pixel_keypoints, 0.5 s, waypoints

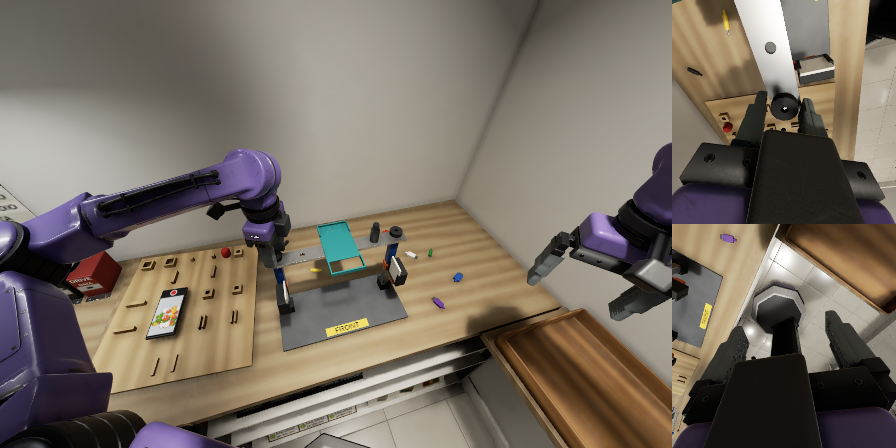R 363 102 368, 0 72 69, 84 38 -40, 94. L -139 69 546, 0 73 69, -16 68 -72, 40. Base. Camera 684, 0 -73 -69

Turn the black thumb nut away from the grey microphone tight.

R805517500 L427484499448552518428536481 B500500500
